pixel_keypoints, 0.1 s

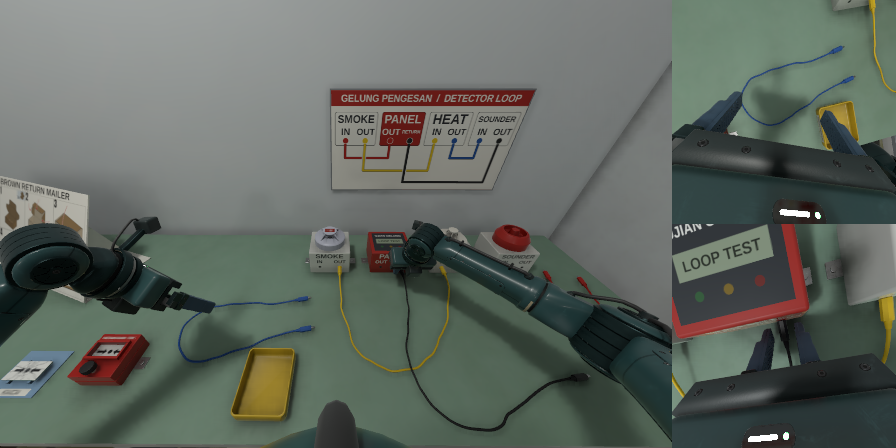R 202 140 680, 0 50 87, 100 0 0, 30. L -294 139 438, 20 49 85, 90 25 -35, 110. Base. Head 0 35. Camera 540, 0 -82 -57

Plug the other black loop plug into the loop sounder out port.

R578544491 L289578500 B500500500 E500500
